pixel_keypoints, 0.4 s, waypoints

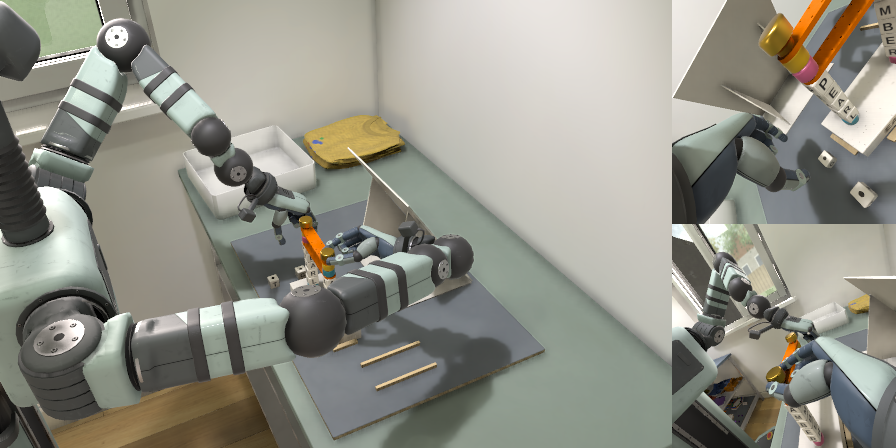R -9 52 1095, -93 36 -3, -24 -55 80, 7, tips 12 26 104, 13 56 105, 6 36 59, -8 34 53. L -77 25 1295, 7 80 59, -96 21 -18, 31, tips 13 -10 104, 13 -69 105, 6 -36 62, -8 -34 55. Base. Camera 1629, -7 -81 -58

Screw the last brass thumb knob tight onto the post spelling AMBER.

R564519478494550501494539496t506537478i508462476m500500496r500500498 L454441500447522499474513500t500500500i500500500m500500500r500500500 B500500500
